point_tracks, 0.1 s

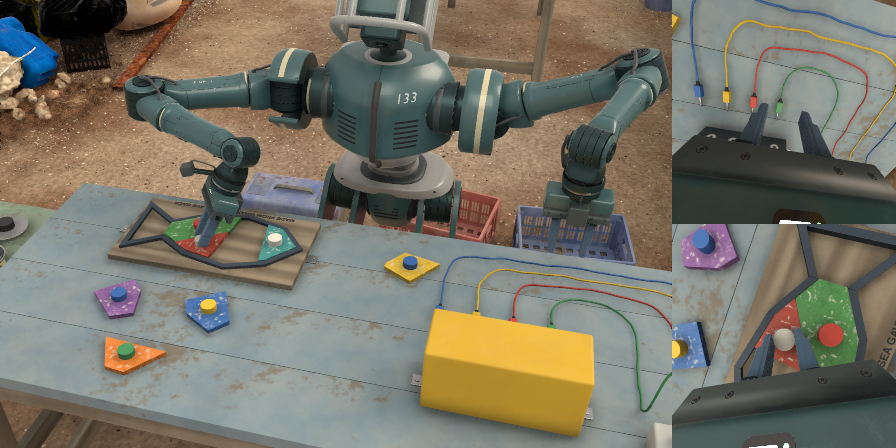R -281 24 1539, -44 80 41, -30 -56 77, 28. L 416 41 1310, 0 80 60, 96 16 -22, 44. Base. Camera 980, -1 -80 -59
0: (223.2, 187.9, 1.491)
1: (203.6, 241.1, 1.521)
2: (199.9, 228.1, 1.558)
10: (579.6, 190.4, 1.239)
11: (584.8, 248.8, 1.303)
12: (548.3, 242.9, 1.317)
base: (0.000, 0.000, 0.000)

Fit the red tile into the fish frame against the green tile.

0: (223.3, 188.7, 1.492)
1: (204.4, 244.1, 1.516)
2: (199.4, 226.7, 1.565)
10: (579.3, 190.5, 1.239)
11: (584.6, 248.8, 1.303)
12: (548.0, 243.0, 1.317)
